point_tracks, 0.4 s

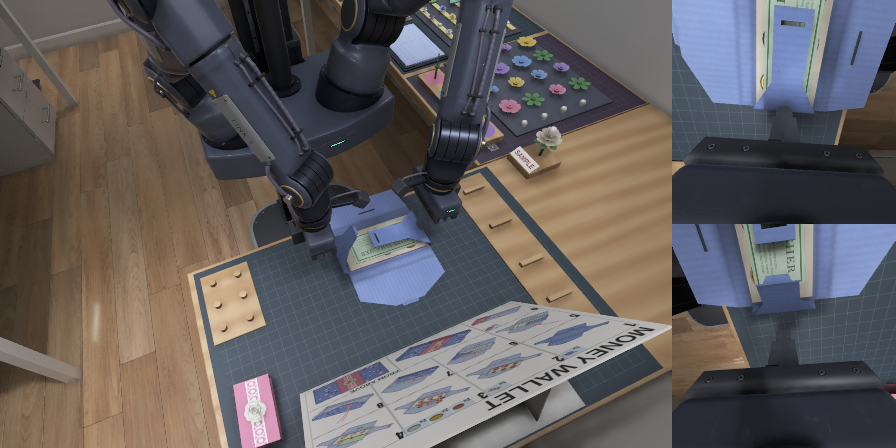R -32 57 760, 7 56 83, 31 77 -55, 0. L 183 -4 798, -4 59 80, -33 -77 55, 0. Base. Camera 694, -7 -56 -82
0: (312.0, 217.0, 0.661)
1: (317.6, 247.4, 0.766)
2: (320.5, 255.6, 0.755)
10: (436.7, 182.3, 0.701)
11: (419.9, 217.7, 0.803)
12: (424.3, 225.0, 0.792)
base: (0.000, 0.000, 0.000)

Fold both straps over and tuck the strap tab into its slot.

0: (319.8, 215.5, 0.664)
1: (324.3, 246.0, 0.768)
2: (327.3, 254.1, 0.757)
10: (437.3, 182.9, 0.704)
11: (420.5, 218.0, 0.806)
12: (424.8, 225.2, 0.795)
